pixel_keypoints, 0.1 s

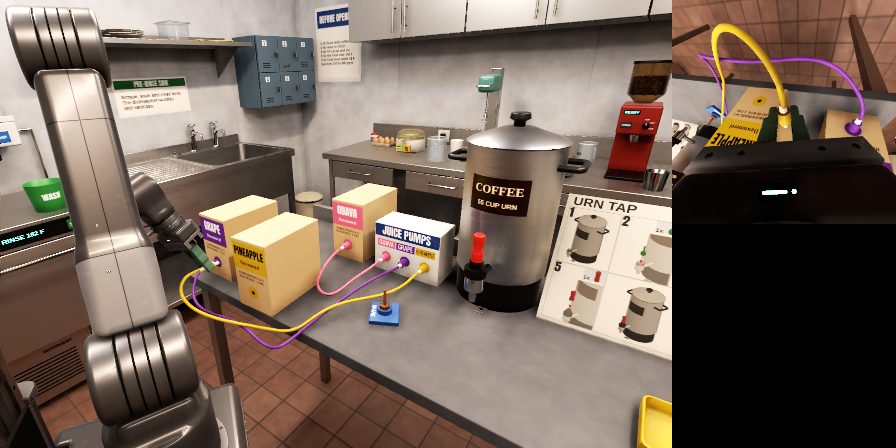R -316 102 916, 50 75 43, -72 8 69, 17. Camera 1396, -4 -92 -38

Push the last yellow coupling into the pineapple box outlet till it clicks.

R343531484380584487376585474
